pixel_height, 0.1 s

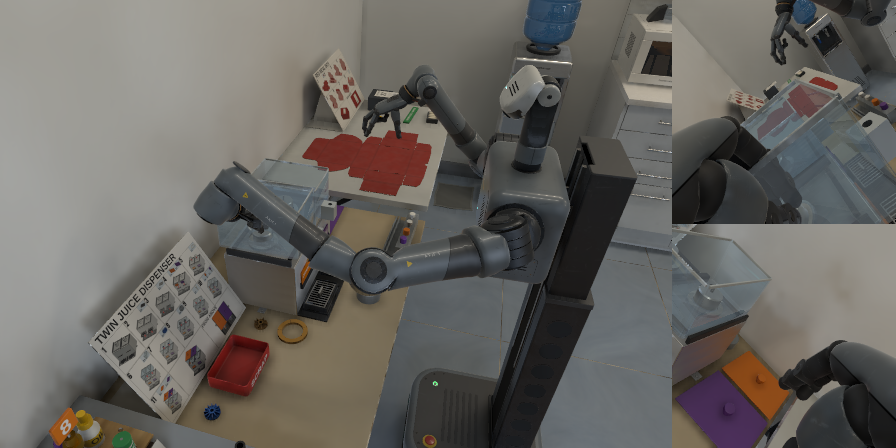R 162 738 1529, -9 100 1, -99 -9 6, 94, tips 17 -9 123, 28 100 125, 6 103 125, -13 40 66. L -180 740 1000, 10 96 25, -31 27 -91, 0, tips 16 -40 123, 24 -53 124, 6 -52 125, -13 -53 120. Base. Camera 1115, 0 59 81, 100 -1 0

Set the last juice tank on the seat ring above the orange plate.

R382132377500500500500t500501500i500502499m500500500r500500500 L259216370504501500500t507463478i498522488m500517489r500504498 B500500500
